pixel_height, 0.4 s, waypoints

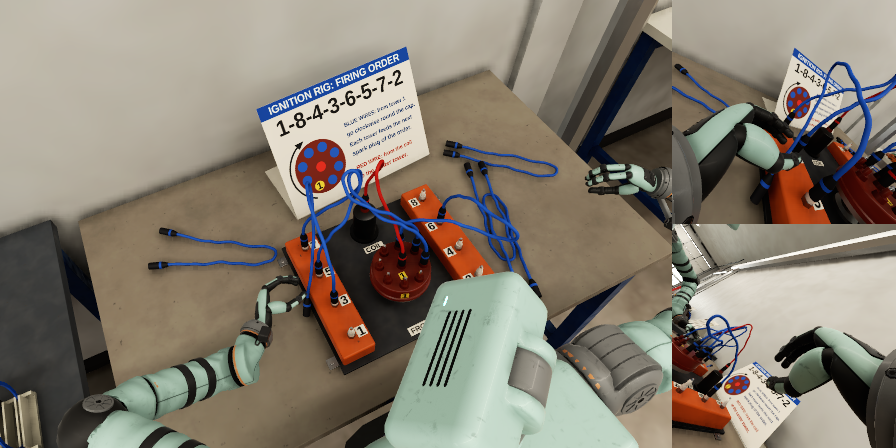R 507 818 644, -86 48 14, -48 -87 3, 22, tips 12 22 104, 20 57 105, 5 57 105. L -107 934 475, 85 20 49, 51 -2 -86, 22, tips 12 -22 104, 20 -56 105, 6 -57 105. Base. Camera 1052, -2 83 56, 100 3 0

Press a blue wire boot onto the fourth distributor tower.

R592184235500500500501t500500500i500500500m500501500 L283289112474482514499t500500500i500500500m500500500 B500500500
